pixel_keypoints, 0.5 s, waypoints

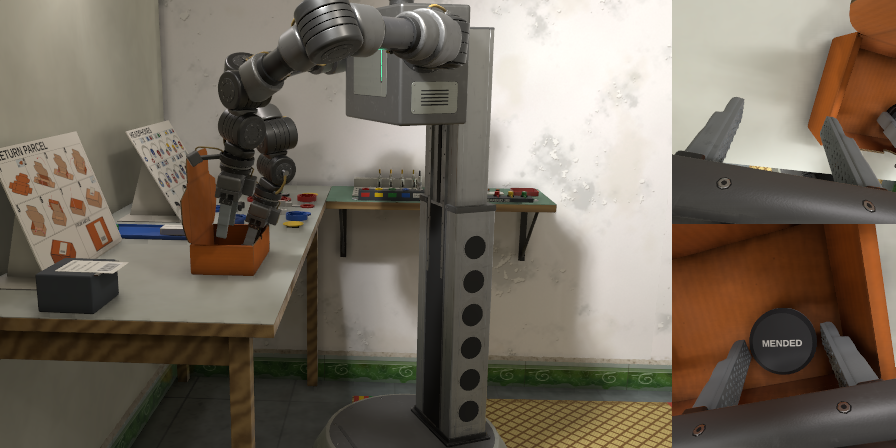R -210 57 1737, -34 91 23, 7 -22 97, 64. L -227 2 1493, -20 92 33, 6 -32 94, 70. Base. Camera 459, 0 -98 -22

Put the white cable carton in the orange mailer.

R425412503 L399418500394490500385511500 B500500500
